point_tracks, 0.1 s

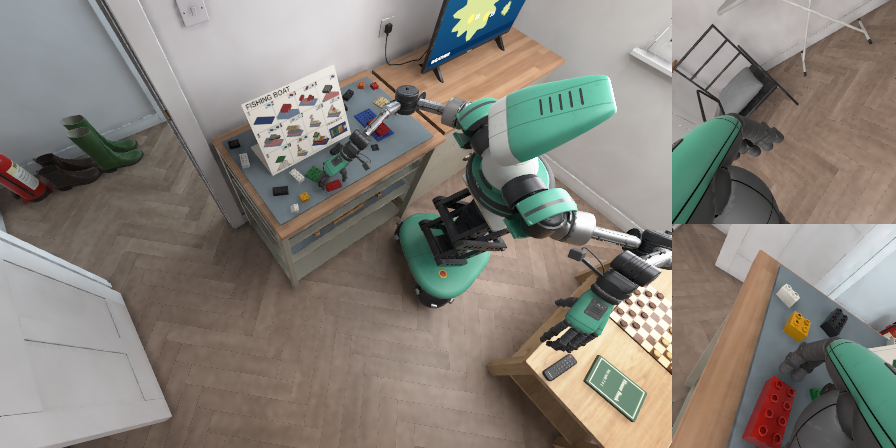R -10 -169 1235, -5 47 88, -91 35 -23, 80, tips 15 0 124, 24 94 125, 6 95 125, -10 41 66, -21 39 60. L 570 255 786, -4 47 88, 58 -71 40, 96, tips 15 12 123, 21 -106 124, 4 -106 125, -13 -107 122, -28 -104 102. Base. Camera 1054, 4 -46 -88
0: (333.9, 163.3, 1.129)
1: (343.5, 178.2, 1.247)
2: (321.5, 185.9, 1.223)
3: (0.015, 0.000, 0.124)
4: (0.024, 0.094, 0.125)
5: (0.006, 0.095, 0.125)
6: (-0.010, 0.041, 0.066)
7: (-0.021, 0.039, 0.060)
10: (588.2, 310.3, 0.680)
11: (558.3, 302.0, 0.810)
12: (545.8, 339.2, 0.763)
13: (0.015, 0.012, 0.123)
14: (0.021, -0.106, 0.124)
15: (0.004, -0.106, 0.125)
16: (-0.013, -0.107, 0.122)
17: (-0.028, -0.104, 0.102)
base: (0.000, 0.000, 0.000)

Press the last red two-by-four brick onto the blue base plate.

0: (333.8, 164.3, 1.136)
1: (343.4, 179.1, 1.254)
2: (321.5, 186.7, 1.230)
10: (588.3, 310.2, 0.680)
11: (558.4, 301.9, 0.809)
12: (545.9, 339.1, 0.763)
